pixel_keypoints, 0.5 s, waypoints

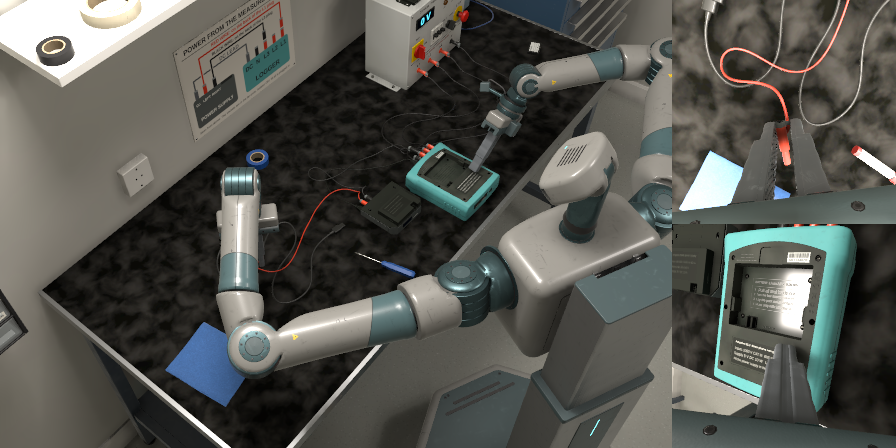R 370 -153 1963, -40 78 48, 56 -21 80, 0. L -186 85 1713, 3 64 77, 99 -14 7, 15. Base. Camera 1501, -3 -63 -77

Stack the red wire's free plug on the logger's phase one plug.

R659360504635417504638416504 L448409572456458568448461568 B500500500
